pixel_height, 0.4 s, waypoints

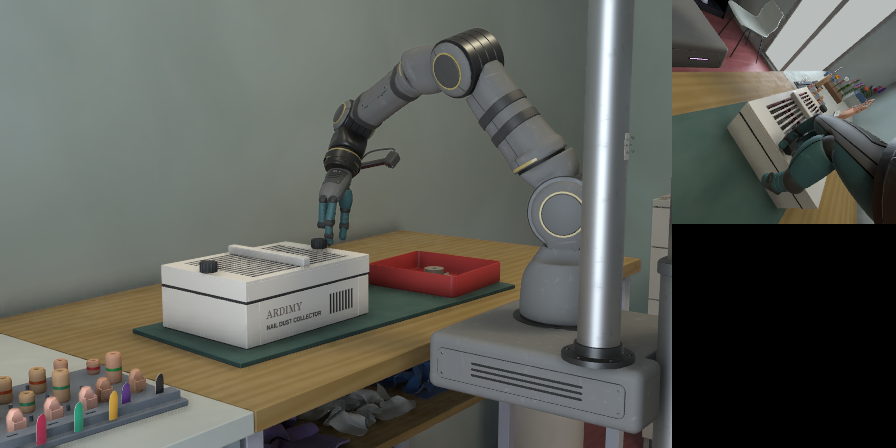R -3 262 1539, 0 100 0, -45 0 -89, 26, tips 12 12 104, 15 63 106, 6 37 62. Base. Camera 385, 0 15 99, 100 1 0

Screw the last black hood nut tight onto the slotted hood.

R330237123500500500506t500500500i497513499m500500500 B500500500
